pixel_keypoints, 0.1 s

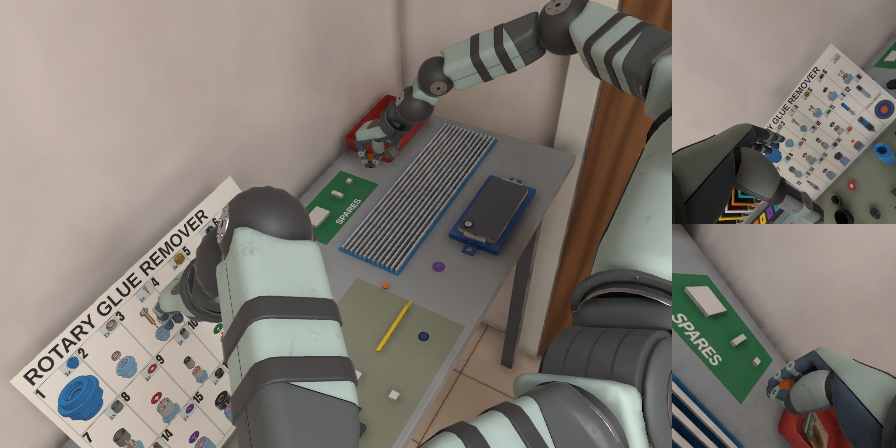R 76 -133 1280, 10 64 76, -83 -36 42, 0, tips 16 35 104, 21 44 106, 5 43 105, -9 36 47. L -136 115 678, 11 70 71, 83 32 -45, 81, tips 13 10 103, 18 -89 104, 3 -89 105, -11 -90 102. Base. Camera 879, -11 -69 -71

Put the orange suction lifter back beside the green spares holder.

R527349519534415517526411517t498510495i498495498m499493496r500500500 L348549500413680501346627500 B500500500
